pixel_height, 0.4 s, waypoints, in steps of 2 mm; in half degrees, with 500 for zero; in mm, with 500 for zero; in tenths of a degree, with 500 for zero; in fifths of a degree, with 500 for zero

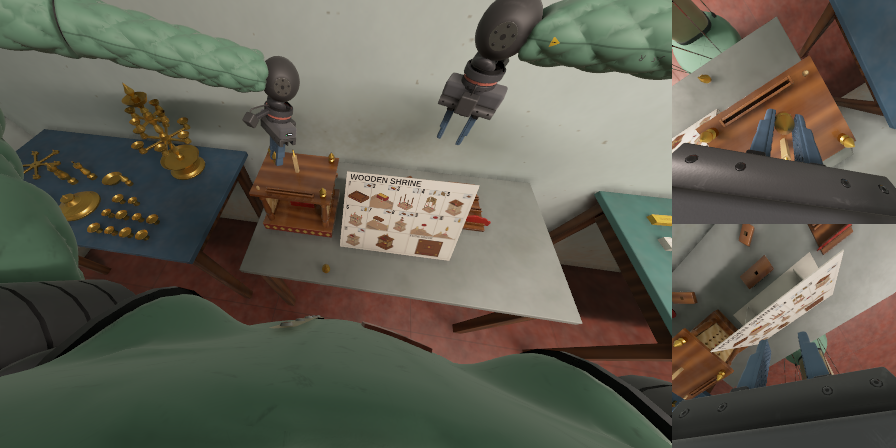R 280 359 466, 0 100 0, 85 0 -52, 36. L -176 468 507, -23 96 -18, -59 0 81, 22. Base. Head 9 59. Camera 1589, 0 86 51, 100 0 0

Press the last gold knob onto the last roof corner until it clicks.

R449134615 L251171541499500500478 B500500500
